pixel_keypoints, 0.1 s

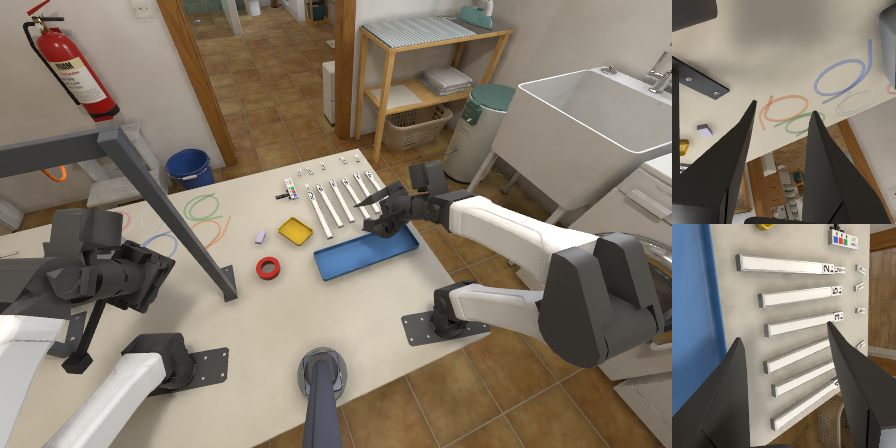R 66 -17 673, -59 1 80, -35 -90 -24, 62. L -382 139 516, -17 14 98, -89 -44 -9, 40. Camera 638, 0 -61 -79

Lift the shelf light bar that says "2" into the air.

R556483510528505512515469511 L259627462298594479325618470
